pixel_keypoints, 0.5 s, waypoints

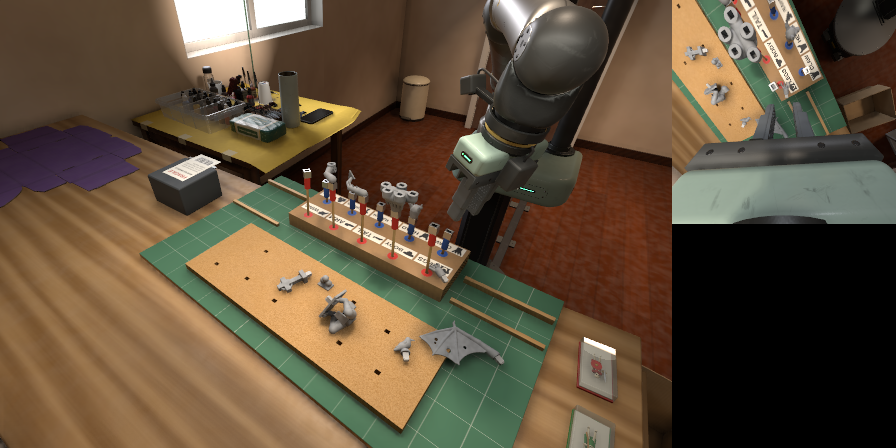R 188 -23 511, -13 65 75, 89 -26 38, 25. Base. Camera 491, 0 -79 -61

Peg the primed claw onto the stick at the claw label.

R642491665600568640621555636 B500500500
